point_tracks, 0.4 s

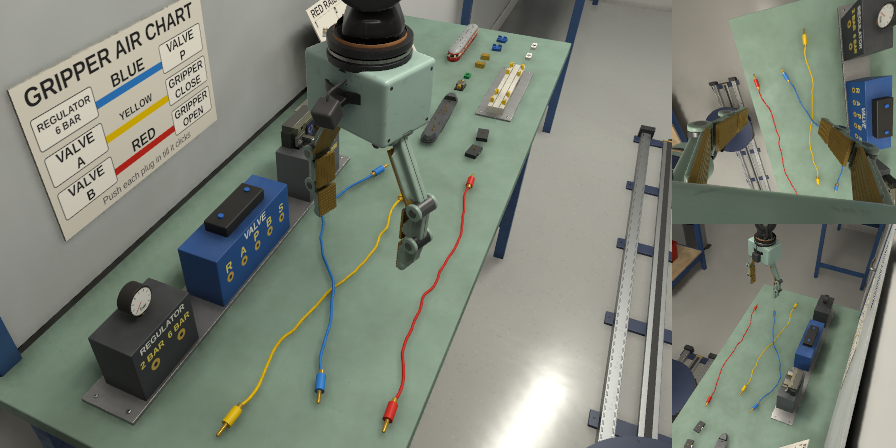R 37 5 776, 1 77 64, -70 -45 55, 136. Base. Camera 750, 0 -77 -64
0: (365.7, 148.6, 0.699)
1: (409.6, 255.3, 0.733)
2: (322.5, 200.6, 0.819)
base: (0.000, 0.000, 0.000)

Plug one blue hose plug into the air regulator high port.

0: (336.6, 226.4, 0.730)
1: (375.1, 309.1, 0.786)
2: (299.3, 279.7, 0.827)
